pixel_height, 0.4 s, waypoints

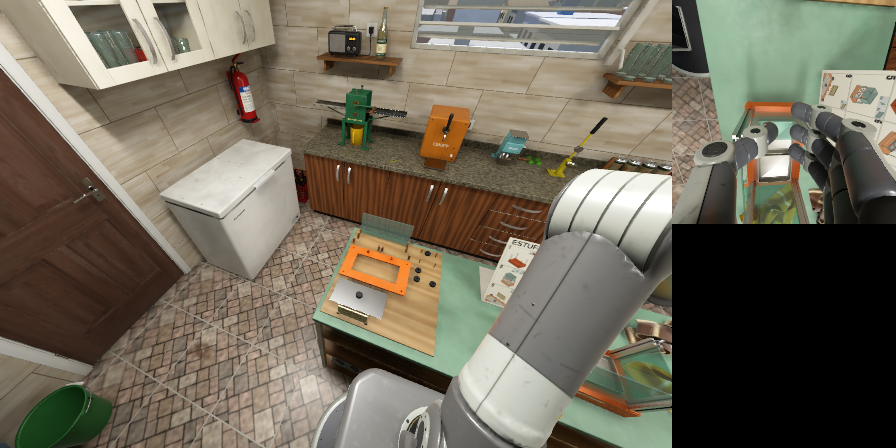R 644 669 268, 1 99 13, 41 -12 90, 14, tips 0 -19 176, 30 17 178, 0 18 178, -30 18 178. Base. Camera 934, 0 72 70, 100 0 0

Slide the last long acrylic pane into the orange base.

R498282251502499505501t500500500i500500500m500501500r500500500 B500500500
